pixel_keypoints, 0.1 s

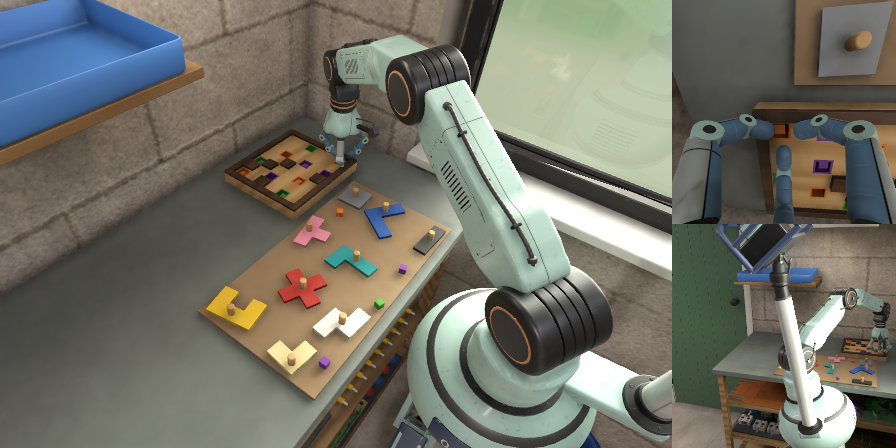R 16 -168 1172, 0 70 71, -92 28 -28, 24, tips 0 -21 133, 17 10 133, -17 10 132. Base. Camera 737, 7 -72 -69

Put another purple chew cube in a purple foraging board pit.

R514350469522409470502414471t500499500i501500500m499500500 B500500500
